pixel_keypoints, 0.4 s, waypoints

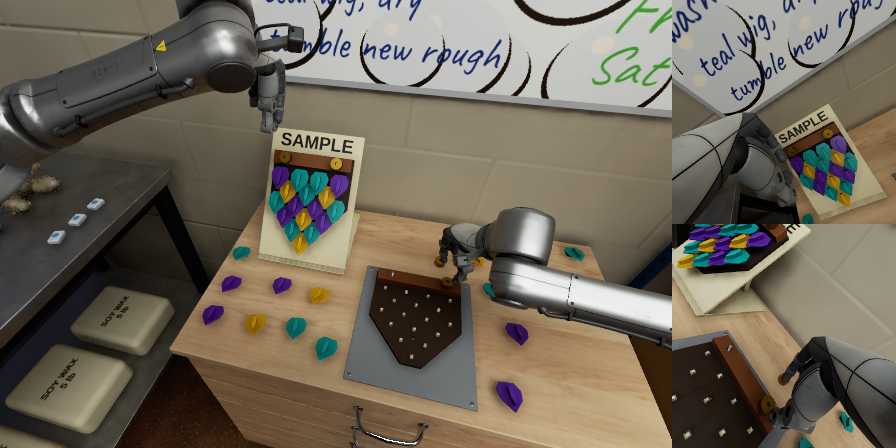R 245 95 708, 1 72 69, -18 -68 71, 25, tips 14 22 134, 16 79 135, 7 47 80, -11 44 71. L -105 -171 568, 0 72 69, -9 69 -72, 5, tips 17 -35 122, 19 -66 124, 7 -47 80, -11 -44 71. Base. Camera 632, 0 -72 -69

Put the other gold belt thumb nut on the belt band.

R626491528620560530603542520t500500500i500499500m500500500r500500500 L428238500437355504440347497t500500500i500500500m500500500r500500500
